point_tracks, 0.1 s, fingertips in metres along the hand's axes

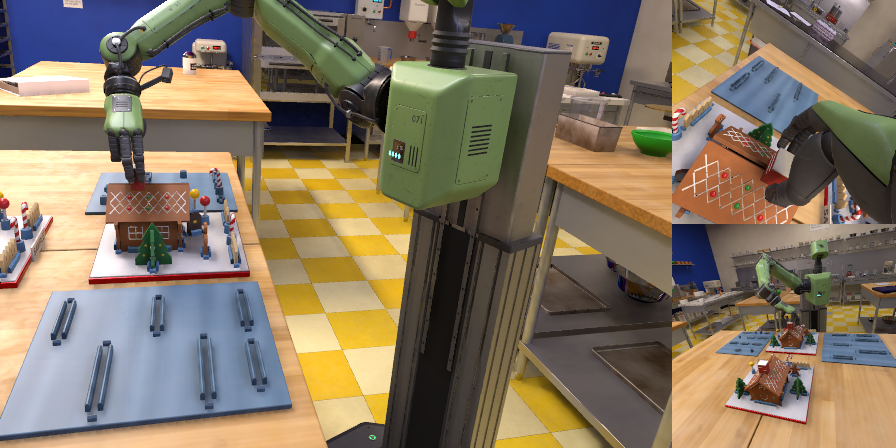R -369 -99 1042, -1 93 37, 23 36 -90, 46, tips 15 16 125, 24 77 125, 6 77 125, -10 40 65. Base. Camera 471, 8 -93 -36
0: (128.1, 104.4, 0.998)
1: (137.5, 164.7, 1.072)
2: (134.5, 174.7, 1.012)
3 thumb: (0.015, 0.016, 0.125)
4 index: (0.024, 0.077, 0.125)
5 middle: (0.006, 0.077, 0.125)
6 ring: (-0.010, 0.040, 0.065)
base: (0.000, 0.000, 0.000)

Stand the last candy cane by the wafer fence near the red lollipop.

0: (127.6, 97.8, 0.993)
1: (137.0, 159.0, 1.067)
2: (134.0, 168.5, 1.008)
4 index: (0.024, 0.078, 0.125)
5 middle: (0.006, 0.078, 0.125)
